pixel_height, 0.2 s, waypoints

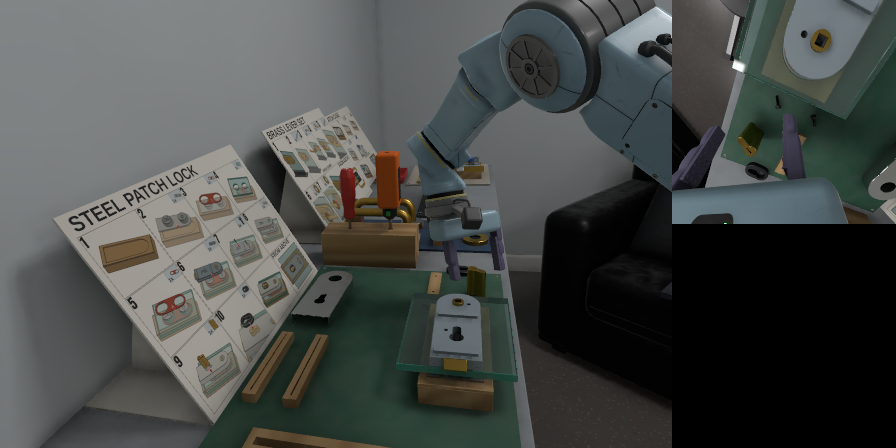R 164 333 664, 9 95 -31, -94 -3 -35, 72. Base. Camera 403, -3 34 94, 100 8 0

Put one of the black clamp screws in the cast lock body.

R456272066499507497500 B500500500
